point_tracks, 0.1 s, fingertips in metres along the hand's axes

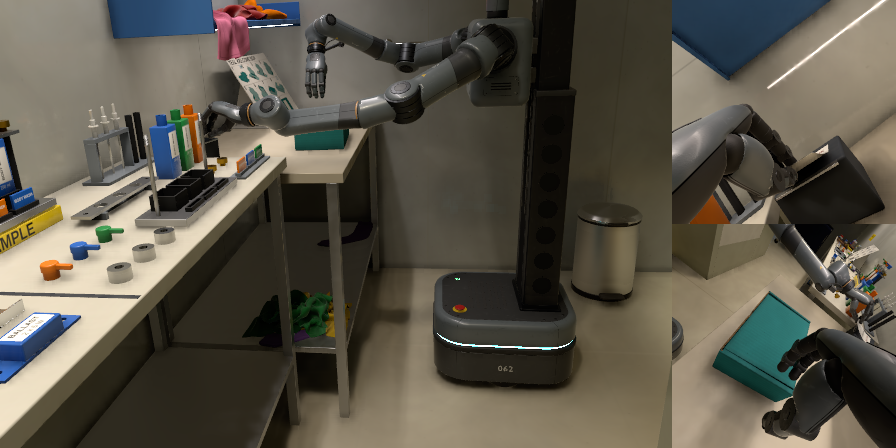R -53 -468 2044, 7 92 39, -16 40 -91, 52, tips 17 12 123, 27 81 125, 6 81 124, -16 81 121. L -361 -265 1643, -65 60 46, 68 73 2, 0, tips 17 -36 123, 24 -50 125, 6 -52 124, -13 -48 121. Base. Camera 1187, -5 -94 -33
0: (317.2, 56.1, 1.997)
1: (321.9, 89.1, 2.076)
2: (318.3, 92.9, 2.011)
3 thumb: (0.017, 0.012, 0.123)
4 index: (0.027, 0.081, 0.125)
5 middle: (0.006, 0.081, 0.124)
6 ring: (-0.016, 0.081, 0.121)
10: (232.4, 100.7, 1.588)
11: (210.7, 132.6, 1.643)
12: (205.9, 127.4, 1.643)
13 thumb: (0.017, -0.036, 0.123)
14 index: (0.024, -0.050, 0.125)
15 middle: (0.006, -0.052, 0.124)
16 ring: (-0.013, -0.048, 0.121)
base: (0.000, 0.000, 0.000)

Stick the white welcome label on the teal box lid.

0: (317.4, 55.9, 1.997)
1: (322.0, 88.9, 2.076)
2: (318.4, 92.7, 2.011)
3 thumb: (0.017, 0.013, 0.123)
10: (228.5, 88.0, 1.579)
11: (207.1, 120.8, 1.634)
12: (202.2, 115.6, 1.634)
13 thumb: (0.018, -0.044, 0.120)
14 index: (0.023, -0.043, 0.122)
15 middle: (0.006, -0.049, 0.123)
16 ring: (-0.013, -0.046, 0.120)
